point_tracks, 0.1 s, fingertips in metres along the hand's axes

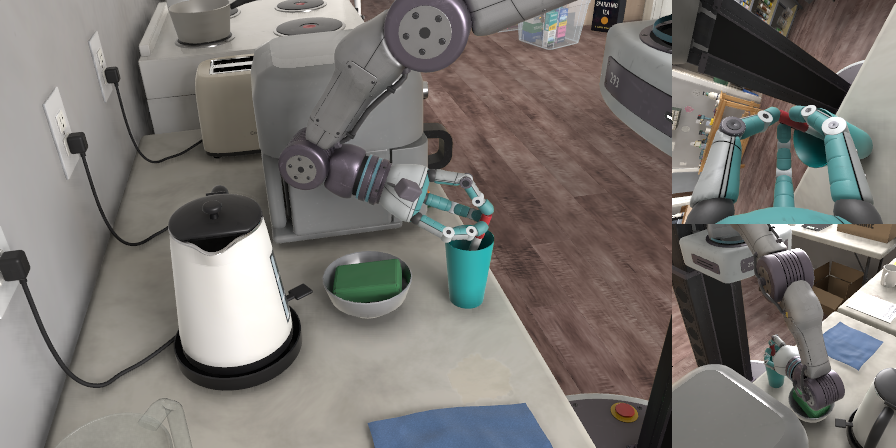R 180 -9 794, 94 33 -8, -23 80 55, 11, tips 0 -11 122, 11 7 122, -11 6 122. Camera 549, -7 -85 -52
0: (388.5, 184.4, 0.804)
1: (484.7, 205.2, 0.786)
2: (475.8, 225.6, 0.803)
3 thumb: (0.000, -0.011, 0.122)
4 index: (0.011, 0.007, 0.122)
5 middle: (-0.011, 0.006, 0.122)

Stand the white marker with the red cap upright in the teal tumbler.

0: (388.7, 189.1, 0.808)
1: (482.7, 214.0, 0.793)
2: (476.9, 226.8, 0.804)
3 thumb: (0.000, -0.003, 0.117)
4 index: (-0.003, 0.001, 0.114)
5 middle: (0.004, 0.001, 0.114)
